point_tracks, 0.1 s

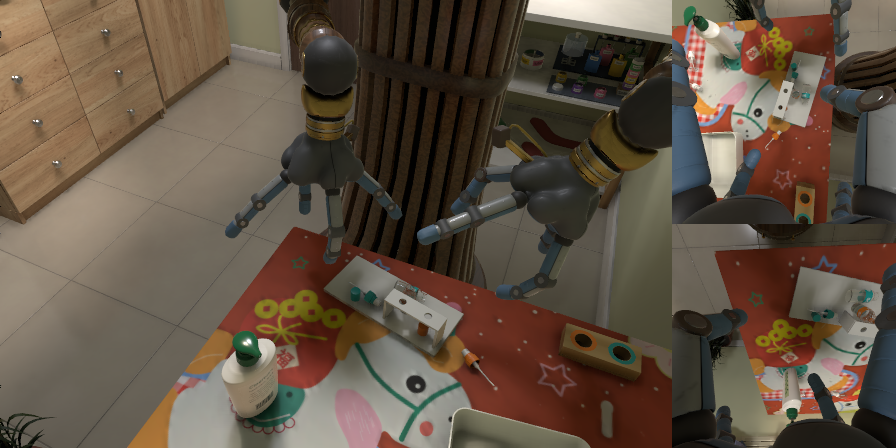R -32 10 878, -8 84 54, 32 54 -78, 130, tips 0 -80 179, 146 0 157, 0 70 179, -146 0 157. L 222 37 760, -54 59 61, -31 -81 50, 128, tips 0 79 179, 146 0 157, 0 -69 179, -146 0 157. Base. Camera 762, 0 -72 -69
0: (321.1, 166.6, 0.813)
1: (304.8, 206.7, 0.936)
2: (329.9, 254.3, 0.819)
3: (0.000, -0.080, 0.179)
4: (0.146, 0.000, 0.157)
5: (0.000, 0.070, 0.179)
6: (-0.146, 0.000, 0.157)
10: (547.0, 198.3, 0.687)
11: (461.9, 208.4, 0.797)
12: (507.8, 291.0, 0.723)
13: (0.000, 0.079, 0.179)
14: (0.146, 0.000, 0.157)
15: (0.000, -0.069, 0.179)
16: (-0.146, 0.000, 0.157)
base: (0.000, 0.000, 0.000)

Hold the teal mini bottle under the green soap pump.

0: (356.6, 178.4, 0.815)
1: (328.4, 221.7, 0.924)
2: (370.9, 261.0, 0.832)
3: (0.000, -0.072, 0.179)
4: (0.145, 0.000, 0.157)
5: (0.000, 0.058, 0.179)
6: (-0.145, 0.000, 0.157)
10: (564.9, 201.6, 0.701)
11: (479.5, 210.5, 0.805)
12: (513.2, 284.0, 0.737)
13: (0.000, 0.071, 0.179)
14: (0.146, 0.000, 0.158)
15: (0.000, -0.057, 0.179)
